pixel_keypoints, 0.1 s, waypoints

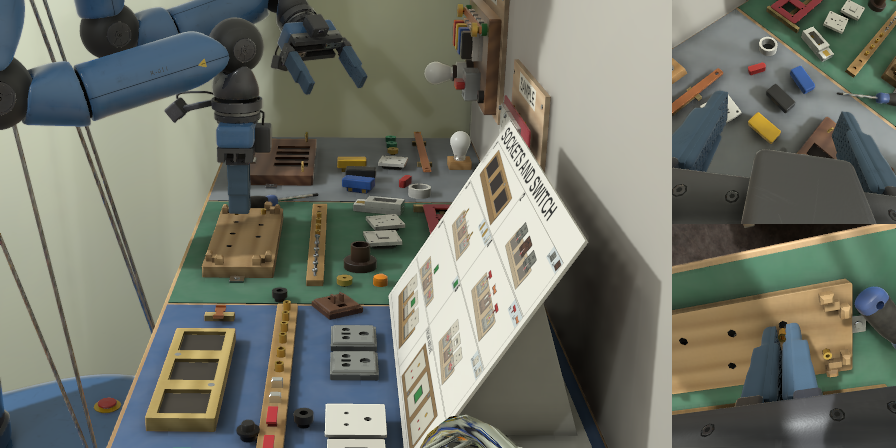R -137 -30 1467, -1 94 33, 0 -33 94, 7. L -4 -242 1742, 43 77 -46, -84 17 -51, 94. Base. Camera 510, 1 -94 -34

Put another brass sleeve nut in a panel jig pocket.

R401350501403475503404468499 L467212500468290500525280500 B500500500
